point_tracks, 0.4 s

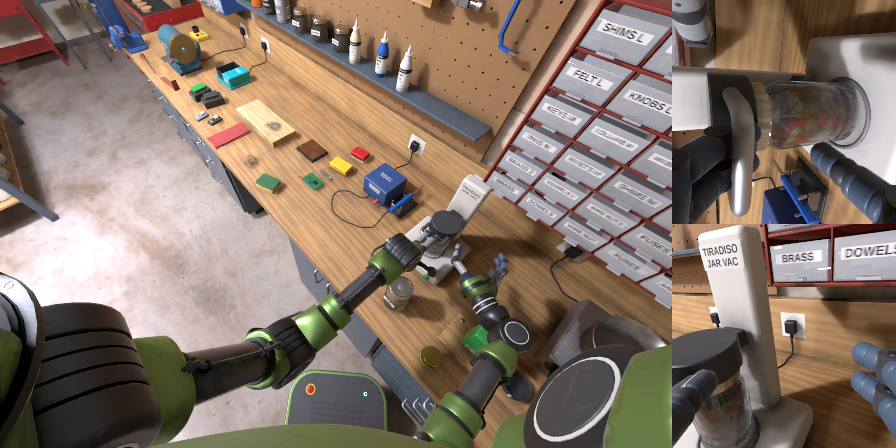R 409 85 781, 35 -70 63, 94 29 -19, 96, tips 0 -57 145, 12 56 147, -12 56 147. L 289 61 857, 68 -27 68, -31 73 60, 35, tips 0 28 145, 12 -24 146, -12 -25 146. Camera 919, 0 -55 -84
0: (477.1, 288.4, 0.706)
1: (457.3, 246.6, 0.792)
2: (499.3, 259.2, 0.770)
3: (0.000, -0.057, 0.145)
4: (0.012, 0.056, 0.147)
5: (-0.012, 0.056, 0.147)
10: (407.9, 255.9, 0.775)
11: (422.4, 248.3, 0.874)
12: (431.4, 236.1, 0.841)
13: (0.000, 0.028, 0.145)
14: (0.012, -0.024, 0.146)
15: (-0.012, -0.025, 0.146)

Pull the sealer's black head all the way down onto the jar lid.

0: (477.0, 288.4, 0.706)
1: (457.2, 246.6, 0.792)
2: (499.2, 259.2, 0.769)
10: (408.0, 254.9, 0.759)
11: (421.7, 248.6, 0.862)
12: (433.2, 233.2, 0.820)
13: (0.000, 0.034, 0.145)
14: (0.012, -0.033, 0.146)
15: (-0.012, -0.033, 0.146)
